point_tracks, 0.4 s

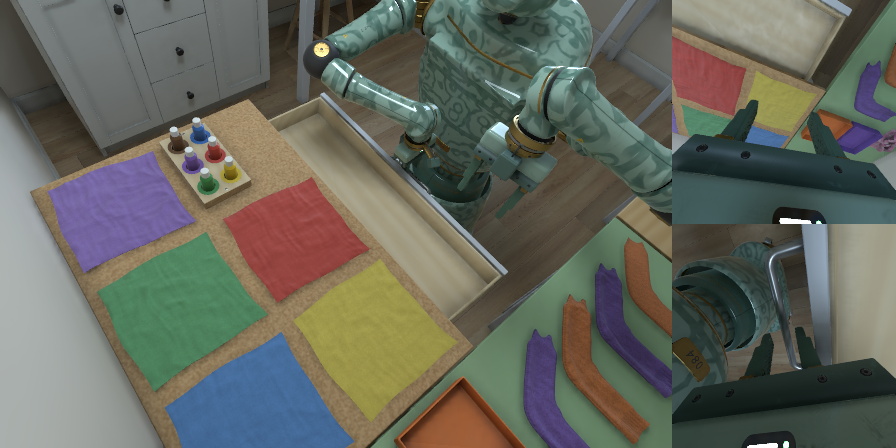R 216 -166 1193, 3 43 90, -78 57 -24, 32. L 259 -48 723, -24 62 75, 73 63 -28, 70. Base. Camera 1636, 11 -52 -85
0: (415.3, 140.6, 1.085)
1: (416.0, 161.0, 1.199)
2: (402.8, 170.7, 1.187)
10: (522.1, 144.0, 0.633)
11: (503.7, 211.6, 0.711)
12: (461.4, 180.6, 0.736)
base: (0.000, 0.000, 0.000)

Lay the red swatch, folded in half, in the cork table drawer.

0: (406.7, 123.9, 1.018)
1: (407.3, 149.8, 1.131)
2: (393.3, 159.2, 1.115)
10: (482.8, 159.3, 0.646)
11: (467.5, 215.1, 0.736)
12: (434.2, 198.8, 0.743)
